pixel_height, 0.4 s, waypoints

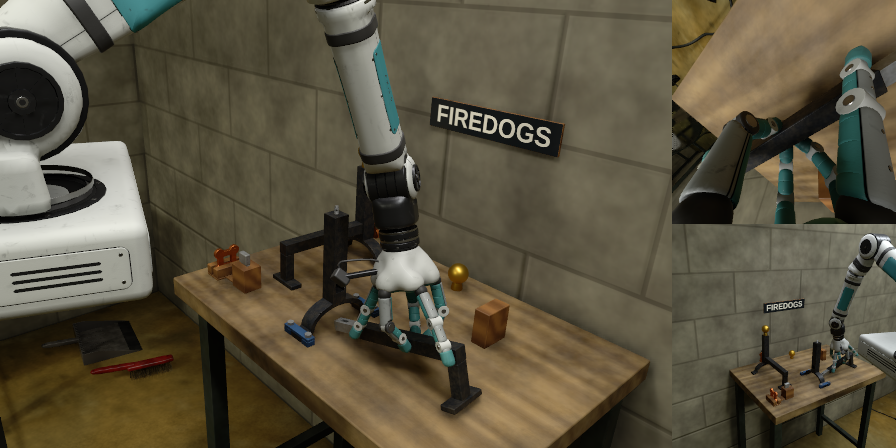R 134 516 783, 18 96 -21, 75 1 66, 21, tips 0 -17 146, 99 -32 140, 11 17 145, -9 17 145, -94 -30 143. Base. Camera 582, 1 38 92, 100 -3 0

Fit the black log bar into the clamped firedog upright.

R416329087509501508486t500525482i501500500m492481489r505478488l501500501 B500500500
